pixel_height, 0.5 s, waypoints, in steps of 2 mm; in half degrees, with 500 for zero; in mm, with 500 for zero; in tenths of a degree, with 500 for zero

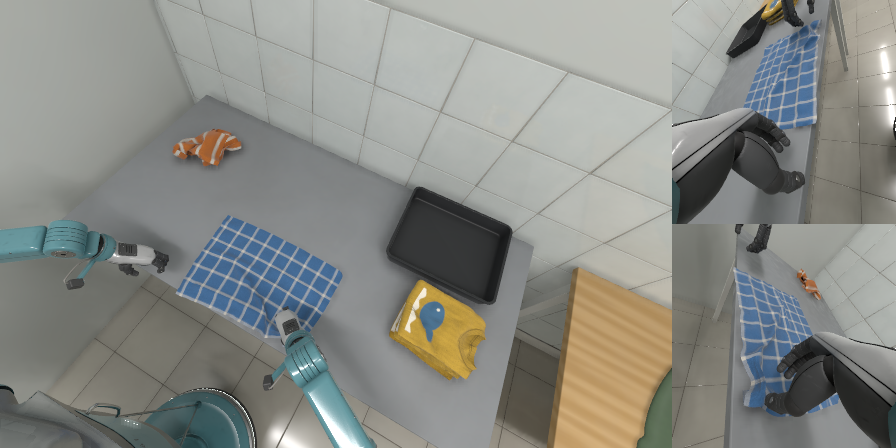R -63 856 133, 0 100 -1, -38 1 92, 35, tips 15 22 124, 21 72 126, 4 72 125. L -462 843 289, -17 98 -5, -93 -17 -31, 43, tips 15 -18 124, 21 -76 125, 4 -76 126. Base. Camera 1692, 6 88 47, 100 -7 0

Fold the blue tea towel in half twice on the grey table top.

R289332419502479500501t500499500i500500500m500500500 L146269424500500500499t500501500i500500500m500499500 B500500500
